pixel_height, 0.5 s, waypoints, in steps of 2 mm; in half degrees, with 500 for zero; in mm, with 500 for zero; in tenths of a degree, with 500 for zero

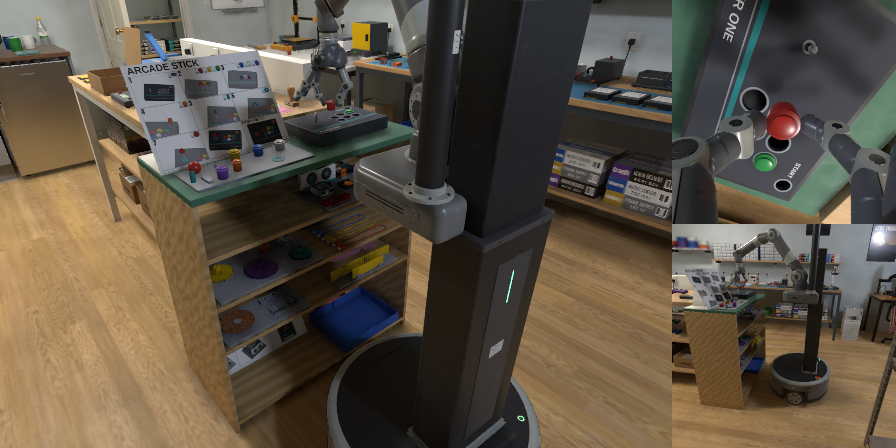R -23 343 1455, 0 100 -1, -90 1 43, 30, tips 0 -28 176, 30 113 167, 0 25 178, -30 117 163. Base. Camera 1335, -1 49 87, 100 2 0

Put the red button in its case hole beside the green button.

R333102488501500500484t500506498i500499501m500490497r500493506 B500500500
